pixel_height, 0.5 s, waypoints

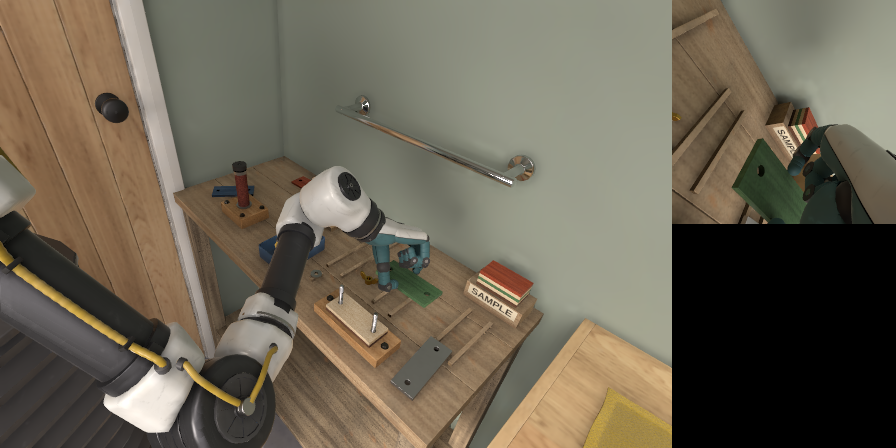R 144 470 479, 32 87 -37, 78 -3 63, 27, tips 16 19 107, 17 75 108, 6 45 63, -10 43 57, -22 41 52. Base. Camera 572, 2 59 81, 100 -4 0

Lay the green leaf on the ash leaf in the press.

R359291096501495503485t501517495i502484494m500500500r500500500l500500500 B500500500
